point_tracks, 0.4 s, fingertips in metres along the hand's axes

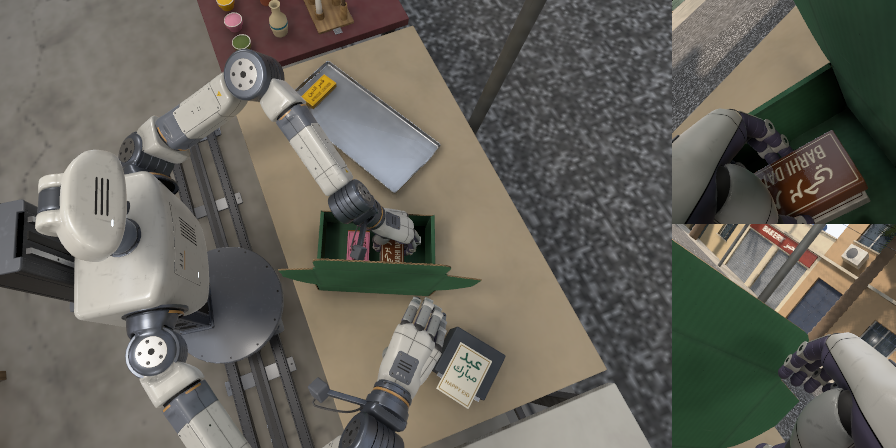R 131 175 722, 30 -20 93, 36 -88 -31, 64, tips 15 7 124, 21 86 126, 4 87 125, -12 87 122, -27 89 109. L 140 58 986, 3 44 90, -100 -3 6, 50, tips 16 -11 125, 24 -76 125, 7 -76 125, -10 -43 56, -22 -41 51. Base. Camera 1029, -4 -32 -95
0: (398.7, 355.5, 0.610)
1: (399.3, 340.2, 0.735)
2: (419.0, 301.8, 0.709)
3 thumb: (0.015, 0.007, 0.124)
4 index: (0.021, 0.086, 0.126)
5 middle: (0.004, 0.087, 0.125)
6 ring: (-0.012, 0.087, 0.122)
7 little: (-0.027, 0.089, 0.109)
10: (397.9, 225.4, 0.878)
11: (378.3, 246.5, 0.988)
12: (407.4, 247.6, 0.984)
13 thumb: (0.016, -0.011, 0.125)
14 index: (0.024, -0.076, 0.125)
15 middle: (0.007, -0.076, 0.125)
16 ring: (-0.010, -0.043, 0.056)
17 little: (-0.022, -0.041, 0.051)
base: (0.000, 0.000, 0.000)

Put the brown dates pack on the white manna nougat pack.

0: (398.4, 355.6, 0.610)
1: (399.2, 340.3, 0.735)
2: (418.9, 301.8, 0.709)
6 ring: (-0.012, 0.088, 0.122)
7 little: (-0.028, 0.089, 0.109)
10: (396.4, 229.2, 0.905)
11: (380.4, 249.6, 1.014)
12: (403.0, 250.5, 1.010)
13 thumb: (0.016, -0.014, 0.125)
14 index: (0.024, -0.074, 0.125)
15 middle: (0.007, -0.074, 0.125)
16 ring: (-0.010, -0.044, 0.055)
17 little: (-0.021, -0.041, 0.051)
